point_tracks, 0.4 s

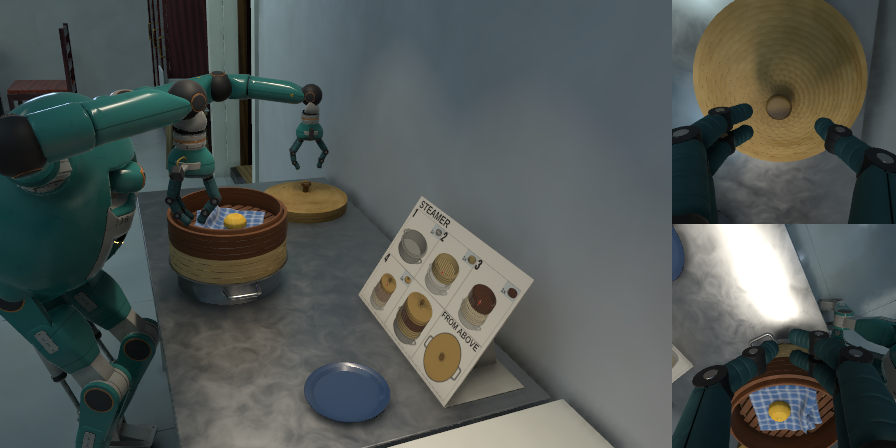R -284 -16 1113, -5 91 42, -100 -7 3, 9, tips 0 -14 145, 12 12 146, -12 13 147. L -95 -204 1890, -6 90 43, 98 -3 21, 59, tips 0 38 145, 12 -37 146, -12 -38 147. Base. Camera 764, 6 -91 -42
0: (190.1, 158.2, 1.063)
1: (200.9, 215.7, 1.113)
2: (186.6, 214.7, 1.114)
3: (0.000, -0.014, 0.145)
4: (0.012, 0.012, 0.146)
5: (-0.012, 0.013, 0.147)
10: (308.8, 128.7, 1.839)
11: (318.6, 163.0, 1.898)
12: (295.8, 163.1, 1.882)
13: (0.000, 0.038, 0.145)
14: (0.012, -0.037, 0.146)
15: (-0.012, -0.038, 0.147)
base: (0.000, 0.000, 0.000)

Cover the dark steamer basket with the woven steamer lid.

0: (190.4, 158.7, 1.062)
1: (201.1, 216.2, 1.112)
2: (186.7, 215.3, 1.113)
3: (0.000, -0.014, 0.146)
5: (-0.012, 0.012, 0.146)
10: (308.9, 128.7, 1.838)
11: (318.9, 163.0, 1.897)
12: (295.9, 163.2, 1.881)
13: (0.000, 0.039, 0.145)
14: (0.012, -0.038, 0.146)
base: (-0.001, 0.005, -0.019)
